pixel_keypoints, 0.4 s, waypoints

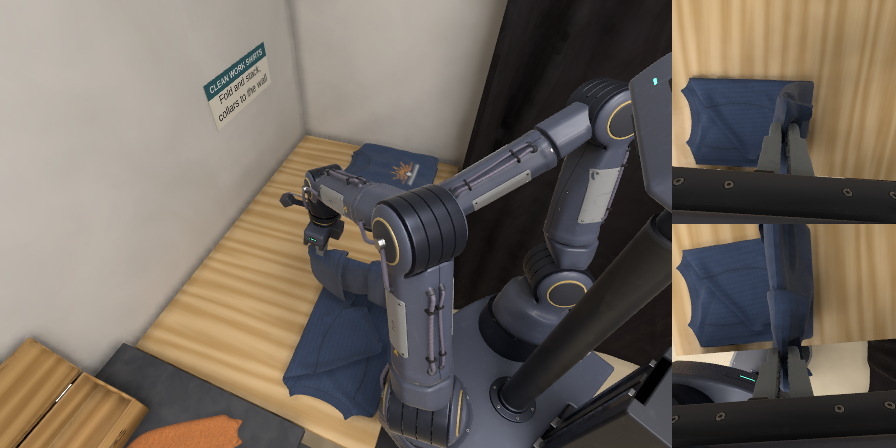R 142 111 826, -14 60 79, 39 -70 60, 8. L -35 61 882, -7 63 77, 39 -70 60, 5. Base. Camera 980, -5 -67 -74

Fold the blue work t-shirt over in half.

R569566489553607500556595493 L479525488480559493478568499 B500500500
